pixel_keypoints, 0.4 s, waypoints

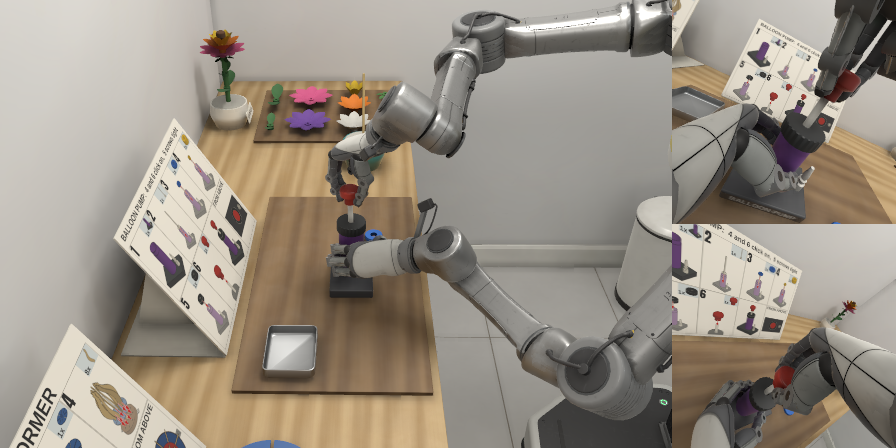R 27 -52 1287, 2 81 58, -72 -39 57, 18, tips 16 33 133, 25 68 135, 7 66 134, -11 44 64. L 29 48 1360, -31 -5 95, 93 -22 29, 39, tips 14 -22 134, 25 -76 135, 7 -79 135, -11 -77 131. Base. Camera 906, -2 -82 -58

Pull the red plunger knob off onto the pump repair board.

R513327472518420476508413470t500512497i499493498m499495498r500501497 L535546502524534500504542503t503465489i498520494m500512496r500506499 B500501500
